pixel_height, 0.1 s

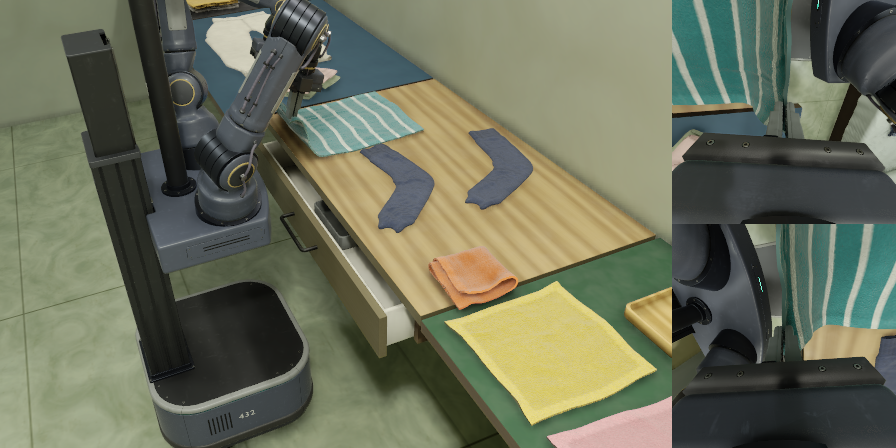R -142 763 1550, -28 95 -12, 88 30 38, 3. L -227 764 1749, -28 95 -12, -88 -30 -37, 4. Base. Camera 1032, -2 59 81, 100 4 0

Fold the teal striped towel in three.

R305114256500500499498 L278083257500500500498 B500500500
